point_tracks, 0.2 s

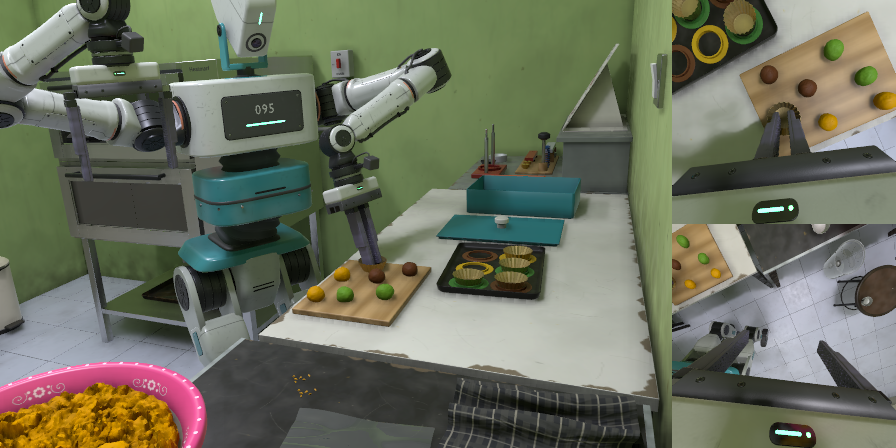R -342 -95 942, 7 96 28, -83 21 -52, 128. L 76 74 1188, 29 96 8, -66 25 -71, 15. Base. Camera 438, -7 -96 -28
0: (118.2, 92.9, 0.908)
1: (173.8, 159.7, 0.980)
2: (83.7, 173.4, 0.903)
10: (354.7, 203.8, 1.179)
11: (365.7, 260.7, 1.176)
12: (375.7, 255.8, 1.201)
base: (0.000, 0.000, 0.000)

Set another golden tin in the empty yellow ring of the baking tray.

0: (118.2, 92.8, 0.908)
1: (173.8, 159.6, 0.980)
2: (83.7, 173.3, 0.903)
10: (355.0, 203.8, 1.180)
11: (365.2, 261.1, 1.175)
12: (376.7, 255.5, 1.203)
